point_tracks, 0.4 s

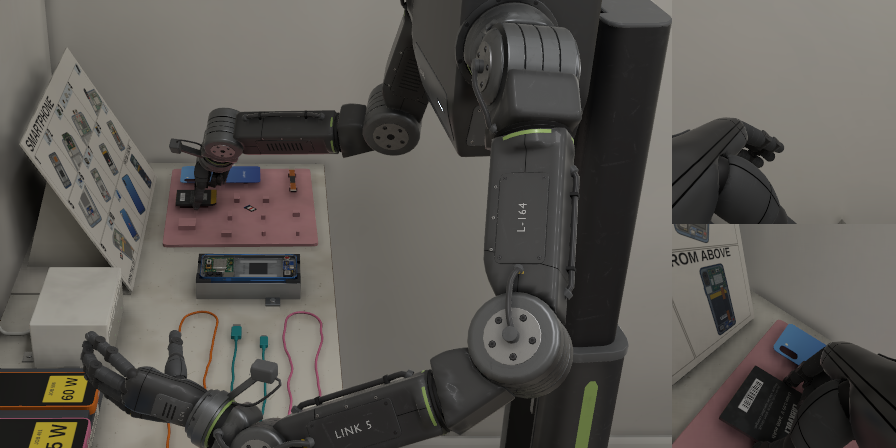R -254 -51 2059, -27 86 44, -7 -47 88, 36, tips 13 9 104, 13 79 107, 5 37 61, -8 34 54, -18 33 49. L -226 130 1255, -42 -59 69, 85 0 52, 81, tips 13 10 103, 18 -89 104, 3 -89 105, -11 -90 102, -24 -88 86. Base. Camera 971, 3 -88 -48
0: (211.3, 137.1, 2.007)
1: (196.2, 202.1, 2.035)
2: (197.2, 188.3, 2.084)
3: (0.013, 0.009, 0.104)
4: (0.013, 0.079, 0.107)
5: (0.005, 0.037, 0.061)
6: (-0.008, 0.034, 0.054)
7: (-0.018, 0.033, 0.049)
10: (167.7, 414.7, 1.172)
11: (175.0, 336.7, 1.281)
12: (90.0, 341.5, 1.229)
13: (0.013, 0.010, 0.103)
14: (0.018, -0.089, 0.104)
15: (0.003, -0.089, 0.105)
16: (-0.011, -0.090, 0.102)
17: (-0.024, -0.088, 0.086)
base: (0.000, 0.000, 0.000)

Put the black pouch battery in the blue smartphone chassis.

0: (211.4, 126.5, 1.995)
1: (196.8, 190.3, 2.029)
2: (196.8, 180.6, 2.064)
3: (0.013, 0.017, 0.104)
4: (0.013, 0.077, 0.107)
5: (0.005, 0.037, 0.059)
6: (-0.008, 0.034, 0.052)
7: (-0.017, 0.032, 0.048)
10: (167.5, 414.8, 1.172)
11: (174.8, 336.8, 1.281)
12: (89.8, 341.6, 1.229)
